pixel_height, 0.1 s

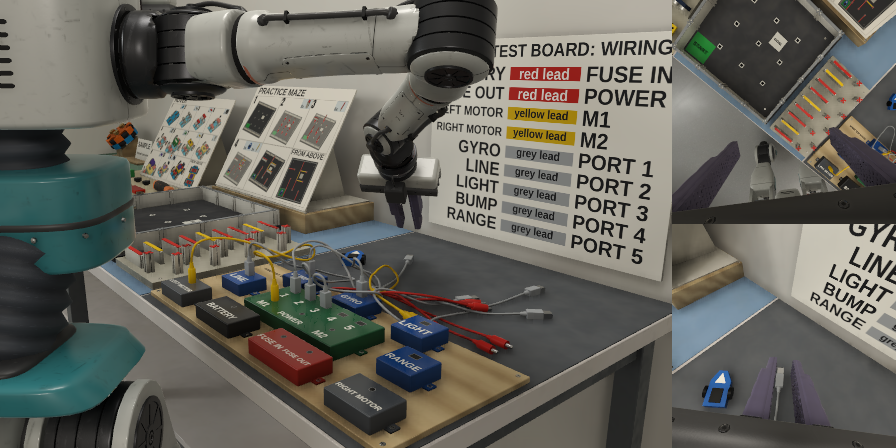R 134 276 1103, 21 71 67, 95 1 -31, 21. L -353 33 1165, 0 100 0, 100 0 -4, 128. Base. Camera 364, 0 25 97, 100 0 0

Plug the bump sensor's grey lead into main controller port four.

R409225076500500499500 L143084330
